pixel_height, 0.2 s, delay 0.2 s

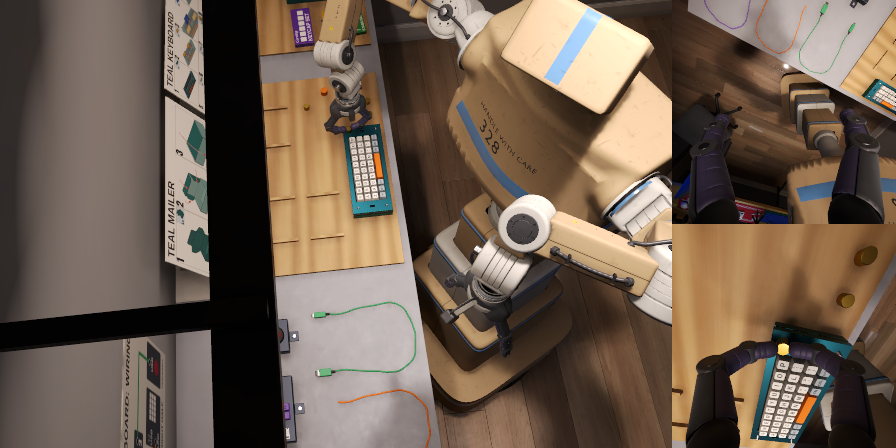R -20 1587 1008, 0 100 1, 96 -1 29, 10, tips 0 -14 130, 0 12 130. L 201 1160 361, 0 100 0, -56 0 83, 126, tips 0 75 146, 0 -74 147. Base. Camera 1633, -3 91 42, 100 3 0

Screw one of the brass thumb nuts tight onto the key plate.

R348129045501609501490t500511494i500482488 L477315472500500500500 B500500500
